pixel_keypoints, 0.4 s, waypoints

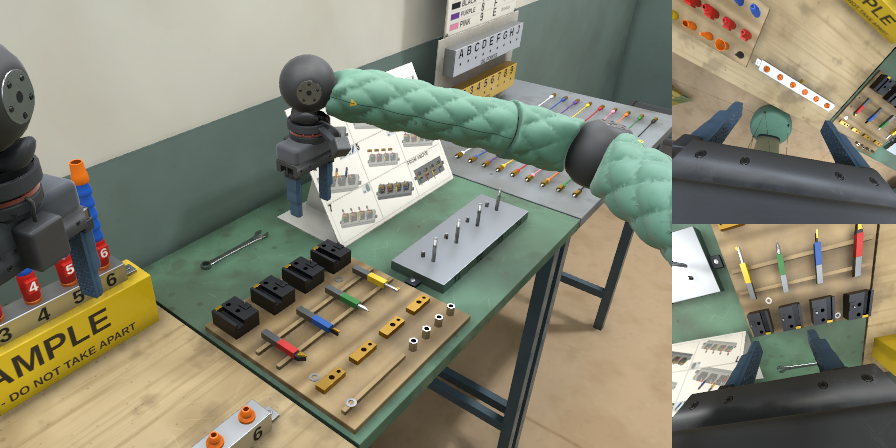R -43 -40 1032, 0 85 53, -64 41 -65, 64. L -260 87 525, 0 85 53, 39 -49 78, 110. Camera 1559, 0 -85 -53

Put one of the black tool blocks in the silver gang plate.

R463455550481527546449556549 L167469498259582499146720498
